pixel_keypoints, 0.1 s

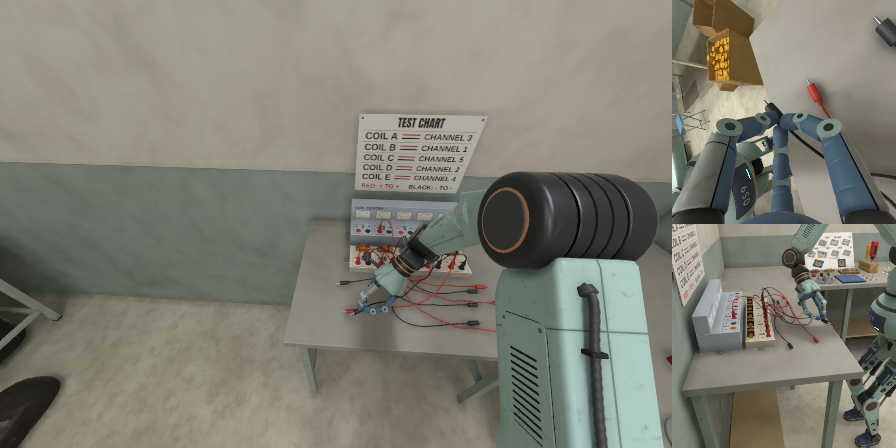R 85 237 648, -59 76 28, 67 28 69, 4, tips 0 -16 147, 7 0 142, -7 -1 143. Base. Camera 691, 0 -75 -66

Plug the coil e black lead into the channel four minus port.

R562554483535599502538599492t500501499i486497491m514498491 B500500500
